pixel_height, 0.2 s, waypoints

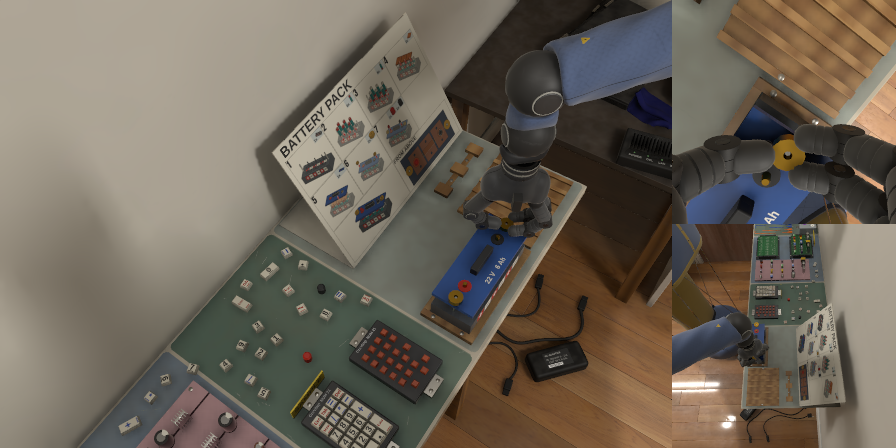R 220 1004 633, -1 100 0, 100 1 -9, 11, tips 0 -18 158, 15 16 159, -15 15 159. Base. Camera 1092, -8 83 55, 100 9 0

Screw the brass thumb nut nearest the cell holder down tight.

R504225088500548500489t500516490i500487493m500489494 B500500500
